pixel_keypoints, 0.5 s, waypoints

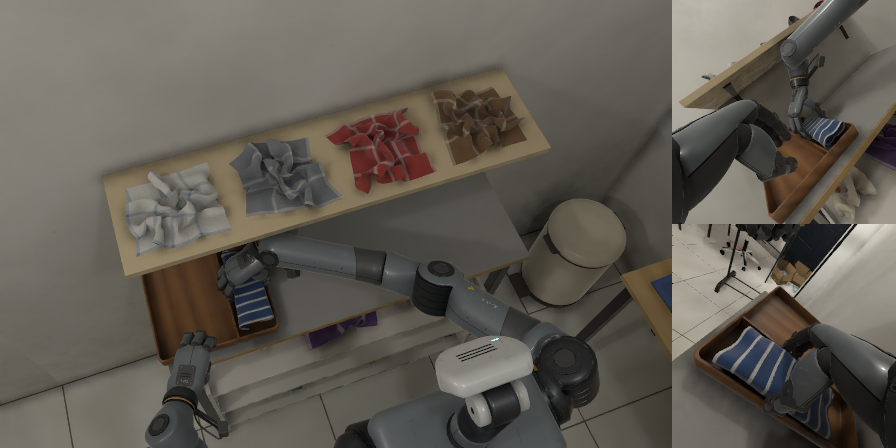R -208 150 1570, 0 47 88, -94 31 -16, 68, tips 17 3 124, 27 87 125, 6 86 125, -16 84 121. L -267 272 1392, 3 -3 100, -8 100 3, 26, tips 17 -25 123, 25 -67 124, 6 -68 124, -14 -68 121. Base. Camera 1501, 3 -48 -88

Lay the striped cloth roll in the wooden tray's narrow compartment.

R407561500431583501392603499t500496500i501506500m500508500r499510500 L358714500371711500372675500t500500500i500500500m500500500r500501500 B500500500
